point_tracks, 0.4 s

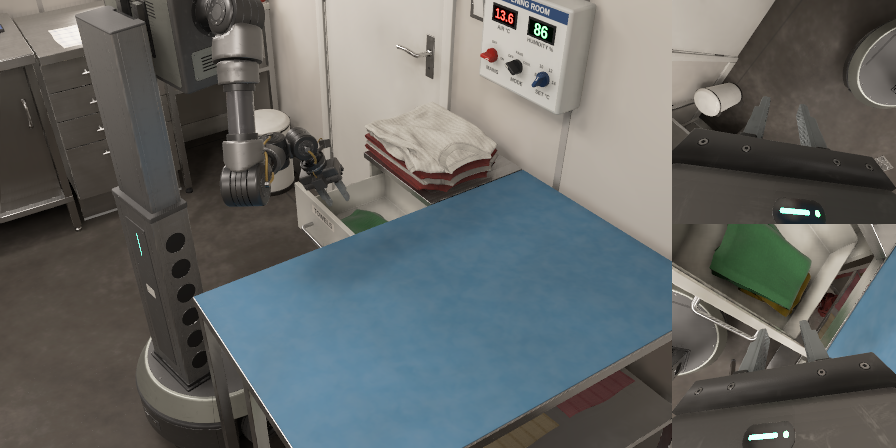R 4 -71 2003, 46 67 58, 88 -26 -40, 43. L -325 -515 2443, 24 68 69, -43 71 -55, 38. Base. Camera 1959, -4 -81 -58
0: (316.1, 166.7, 1.934)
1: (326.7, 200.6, 2.016)
2: (346.7, 194.4, 1.991)
10: (227.6, 41.7, 2.360)
11: (235.3, 77.0, 2.427)
12: (243.9, 66.8, 2.459)
base: (0.000, 0.000, 0.000)

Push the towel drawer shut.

0: (298.0, 175.4, 1.928)
1: (314.2, 206.9, 2.009)
2: (331.3, 196.6, 1.993)
10: (227.7, 41.7, 2.360)
11: (235.4, 77.0, 2.427)
12: (244.0, 66.8, 2.459)
